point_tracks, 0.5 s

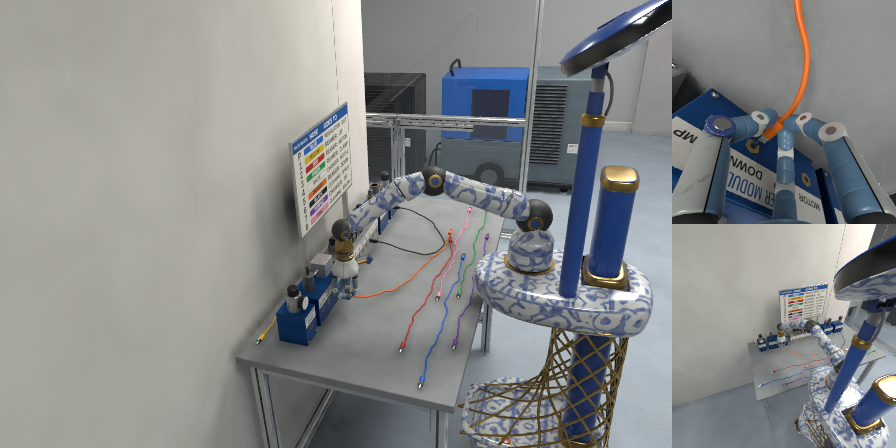R 37 243 1857, 6 89 46, -13 46 -88, 6, tips 0 -16 145, 4 6 145, -7 7 142. Base. Camera 1928, -7 -89 -45
0: (344.2, 264.2, 1.802)
1: (346.4, 292.0, 1.868)
2: (345.5, 296.3, 1.846)
3: (0.000, -0.016, 0.145)
4: (0.004, 0.006, 0.145)
5: (-0.007, 0.007, 0.142)
base: (0.000, 0.000, 0.000)

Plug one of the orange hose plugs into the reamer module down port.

0: (344.1, 264.4, 1.802)
1: (344.1, 290.9, 1.875)
2: (342.9, 296.9, 1.844)
3: (0.000, 0.008, 0.131)
4: (-0.022, -0.013, 0.120)
5: (0.014, -0.008, 0.125)
